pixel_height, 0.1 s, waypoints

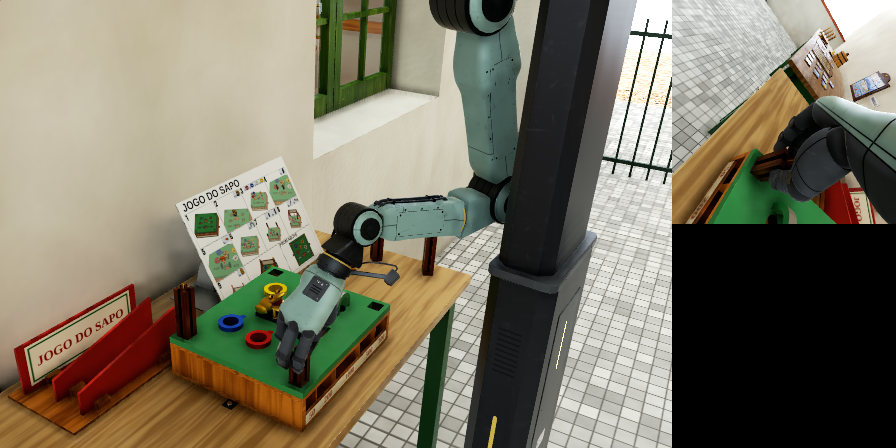R -38 708 954, -23 97 10, -48 -2 -88, 22, tips 19 35 148, 30 75 149, 8 75 149, -14 51 67. Base. Camera 857, 2 42 91, 100 -4 0

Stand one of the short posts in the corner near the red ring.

R299360140500501500485t503523493i498488496m499490496r500499500 B500500500
